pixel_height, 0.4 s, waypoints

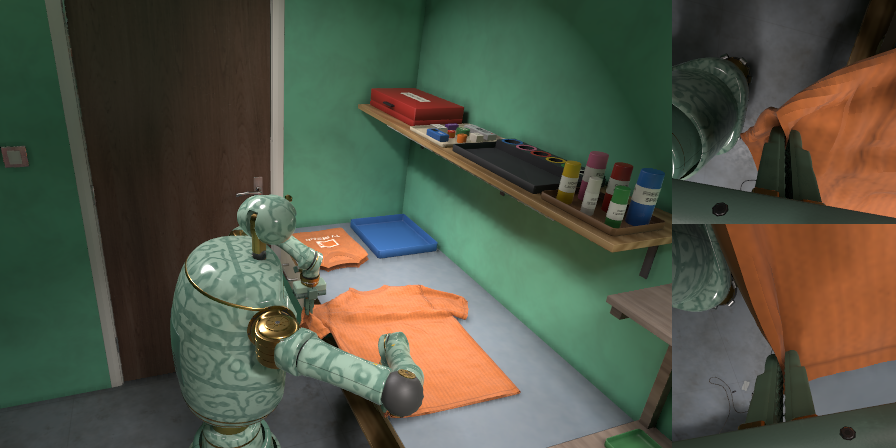R 197 1069 1102, -1 100 0, 94 1 35, 4. L -46 1053 1537, 0 100 1, 94 0 35, 2. Base. Camera 1107, 2 42 91, 100 -5 0

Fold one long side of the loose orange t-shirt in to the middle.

R387404045499500501502 L311304076500500500498 B500500500
